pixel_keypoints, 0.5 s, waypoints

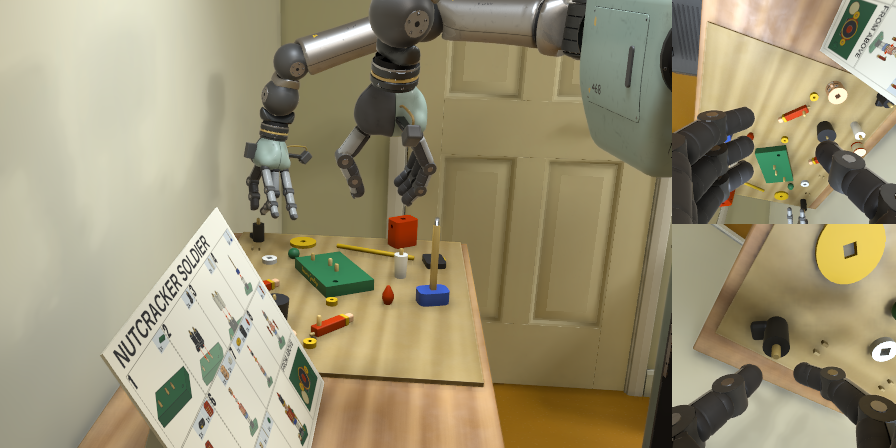R -160 -38 1664, -19 96 20, 55 27 -79, 22, tips 0 -25 144, 23 99 132, 0 15 144, -23 101 130. L 62 -51 1050, -7 84 54, -99 3 -17, 45, tips 0 33 145, 23 -30 146, 0 -30 146, -23 -30 146. Base. Camera 590, 2 -95 -32

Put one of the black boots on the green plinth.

R433392500418469502428478499t500501501i500504496m500508502r500501499 L554319500523442500567441500t500499500i500500500m500500500r500500500 B500500500
